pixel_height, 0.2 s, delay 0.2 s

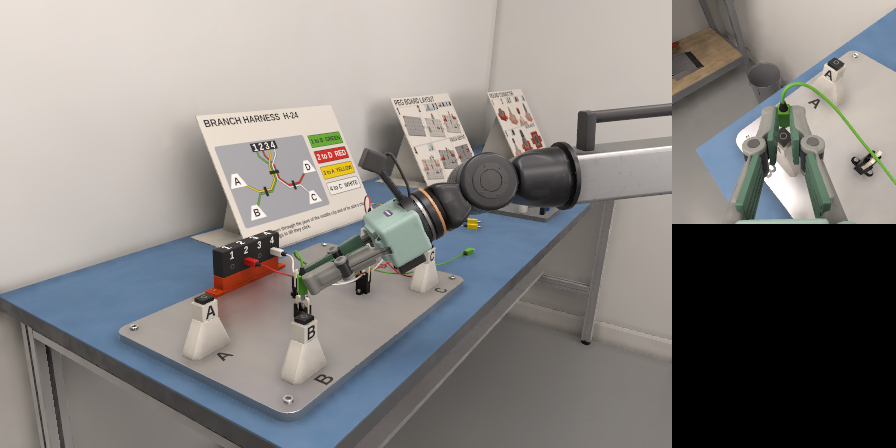R -18 247 595, -86 45 -22, -25 0 97, 10. Base. Camera 383, 1 29 96, 100 -2 0

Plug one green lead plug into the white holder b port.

R315282127500500500490 B500500500
